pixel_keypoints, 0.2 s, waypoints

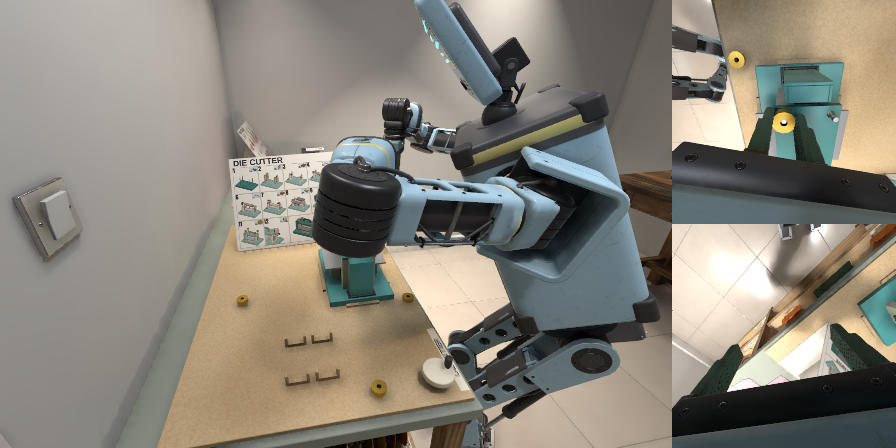R 191 -163 1055, 3 90 43, -36 41 -84, 110. L 83 53 754, 3 90 44, -99 -2 11, 25. Base. Camera 1359, -3 -90 -43

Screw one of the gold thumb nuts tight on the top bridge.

R557372500 L534462501527529509539534491 B500500500
